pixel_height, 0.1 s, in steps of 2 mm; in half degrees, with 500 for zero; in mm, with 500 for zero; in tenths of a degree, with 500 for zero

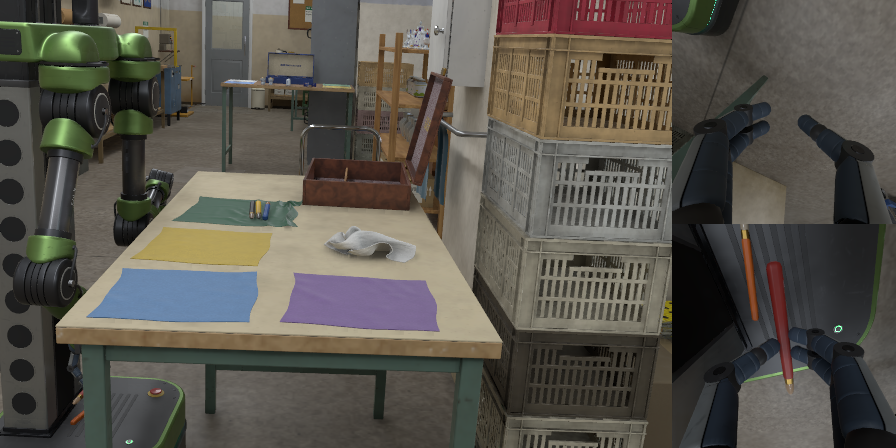R -602 897 1742, 5 100 1, 99 -5 -16, 10, tips 0 -13 144, 12 13 146, -12 14 146. L -562 704 2396, 12 99 -3, -50 9 86, 30, tips 0 24 146, 12 -23 147, -12 -23 147. Base. Camera 1286, 1 25 97, 100 -5 0

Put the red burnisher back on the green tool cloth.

R091373204499500499490t500506498i500493497m500495498 L161243291500500500501t500500500i500500500m500500500 B500500500
